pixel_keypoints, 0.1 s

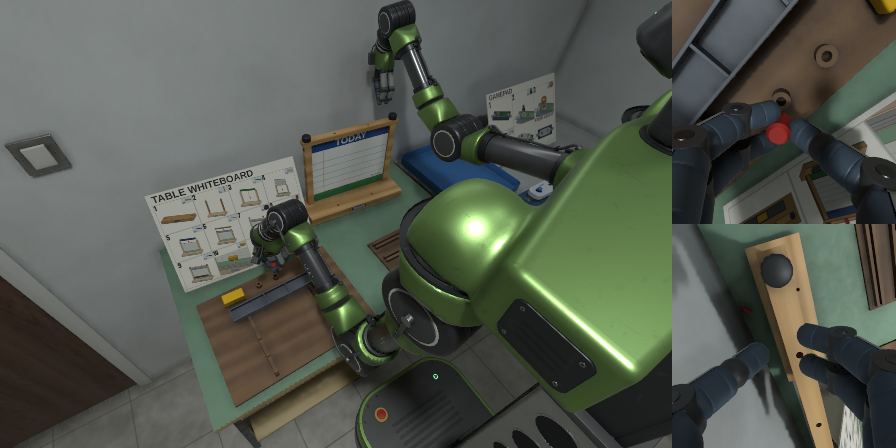R 142 -400 1062, 2 77 64, 27 61 -74, 19, tips 0 -19 145, 12 17 146, -12 17 147. L -185 118 977, -1 68 73, -94 -25 22, 5, tips 0 11 145, 12 -11 146, -12 -11 147. Base. Camera 874, 1 -68 -73

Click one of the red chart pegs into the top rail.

R546250499539307505546316491t500487500i500513500m500513500 L432512500435551499440553501t500493497i500506498m500507498 B500500500
